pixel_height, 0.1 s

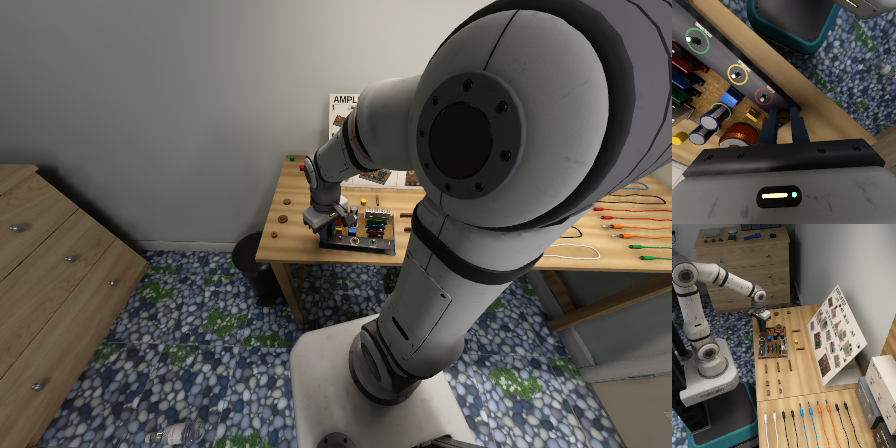R -26 507 383, -1 100 0, -75 -1 -67, 17. Base. Head -14 50. Camera 552, 0 77 64, 100 0 0

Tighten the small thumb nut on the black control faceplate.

R326234046500506500494 B500500500
